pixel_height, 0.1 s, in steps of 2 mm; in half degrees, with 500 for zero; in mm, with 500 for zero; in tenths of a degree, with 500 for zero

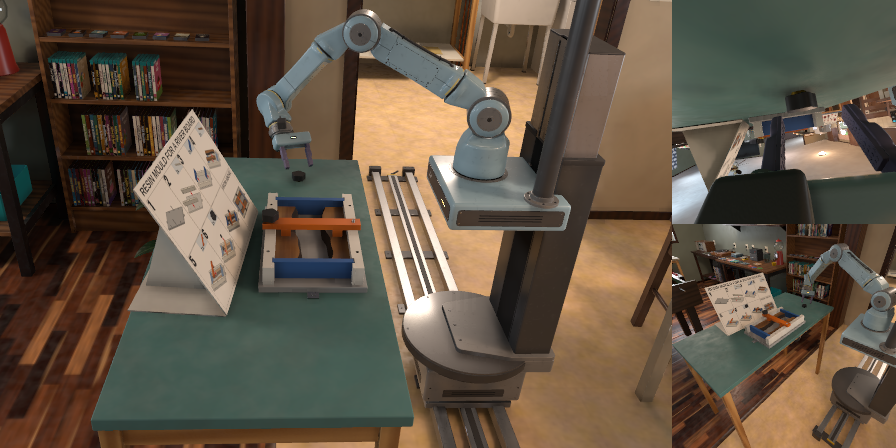R -98 714 1583, 27 69 -68, 93 0 37, 58. Base. Camera 1555, 2 49 87, 100 -5 0

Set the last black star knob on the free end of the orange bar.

R289163424518480509500 B500500500
